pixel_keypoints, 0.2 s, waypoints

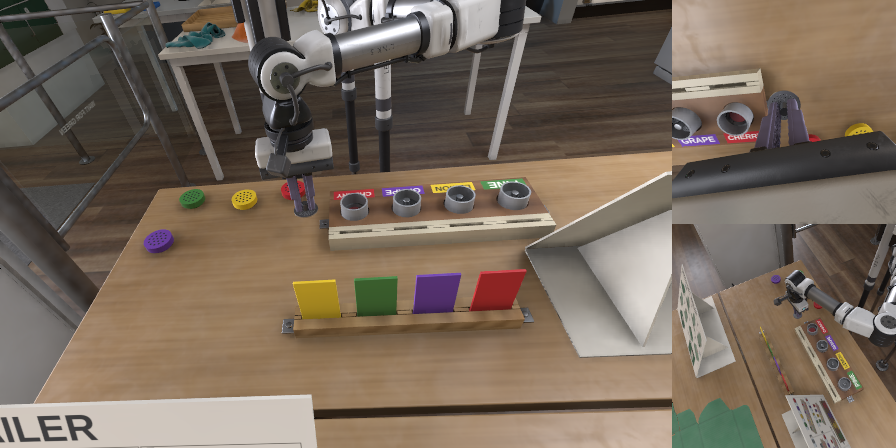R -54 -37 617, 9 72 68, -99 16 -3, 11. Base. Camera 478, -9 -72 -68

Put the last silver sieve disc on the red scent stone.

R488355514502446513490449513 B500500500
